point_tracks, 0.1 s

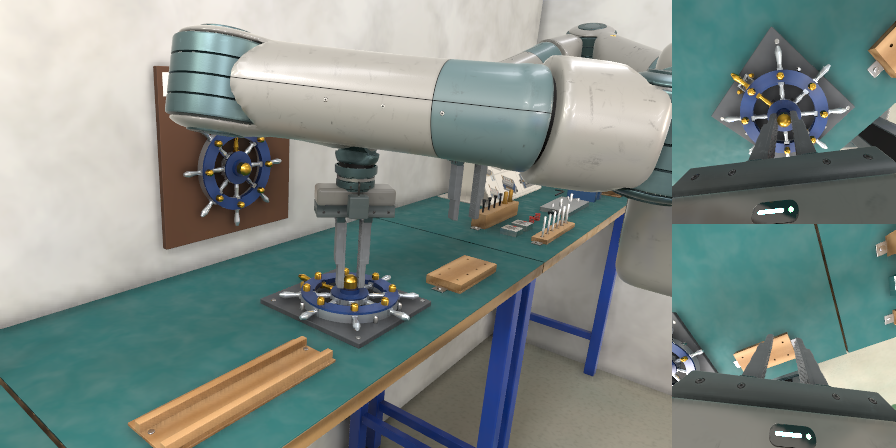R 275 -23 1131, -4 96 29, 94 -5 33, 40. L 25 96 912, -4 96 29, 99 0 14, 24. Base. Camera 1186, 4 -96 -29
0: (469.4, 156.8, 1.096)
1: (450.6, 212.9, 1.121)
2: (474.7, 211.6, 1.141)
10: (352.8, 211.8, 0.877)
11: (361.7, 278.2, 0.916)
12: (336.5, 278.5, 0.909)
base: (0.000, 0.000, 0.000)

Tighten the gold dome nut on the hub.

0: (469.3, 156.8, 1.096)
1: (450.5, 212.9, 1.121)
2: (474.7, 211.5, 1.141)
10: (352.3, 212.3, 0.878)
11: (354.0, 280.1, 0.908)
12: (343.7, 277.6, 0.917)
